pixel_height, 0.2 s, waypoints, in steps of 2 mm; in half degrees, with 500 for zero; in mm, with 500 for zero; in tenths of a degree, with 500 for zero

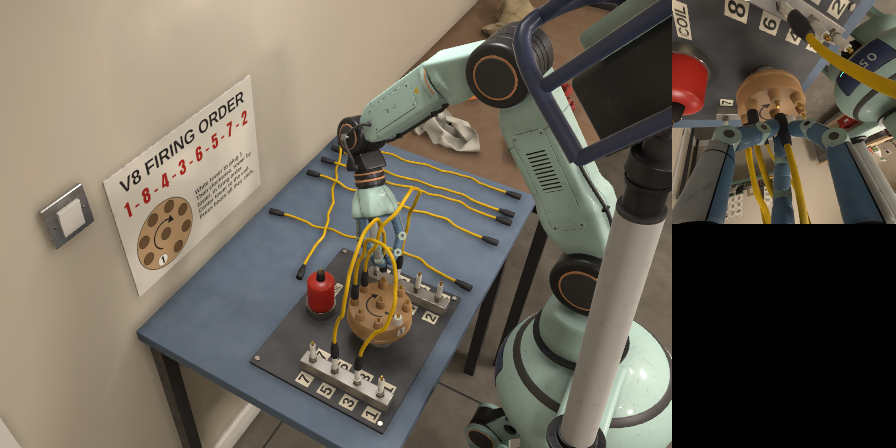R 103 903 853, 18 82 -54, 73 -48 -49, 10, tips 0 -14 145, 10 8 146, -11 3 145. Base. Camera 1904, 1 69 73, 100 -1 0

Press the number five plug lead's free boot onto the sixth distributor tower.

R382259500502500501490t500515492i479486485m520491487 B500500500
